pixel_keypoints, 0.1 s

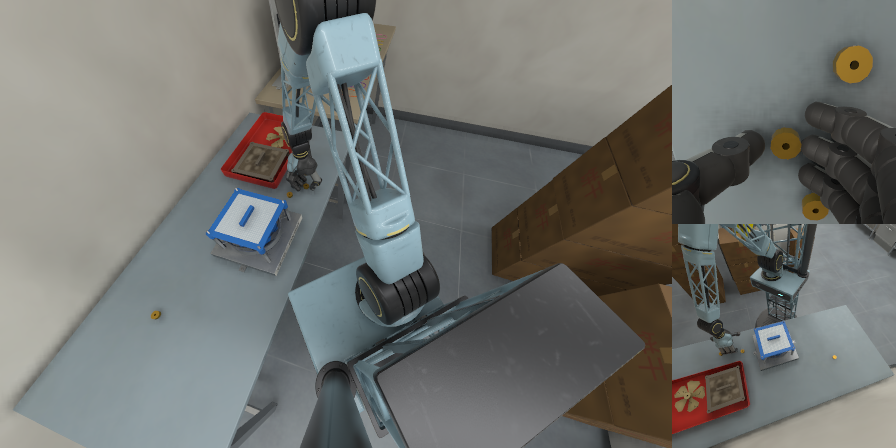R -132 -176 995, 0 49 87, -92 -34 19, 31, tips 0 -29 176, 30 26 178, 0 25 178, -30 25 178. Camera 804, 0 -49 -87

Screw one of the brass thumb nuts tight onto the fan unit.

R466412503473442505466439500t500507499i500496499m500496500r500496500
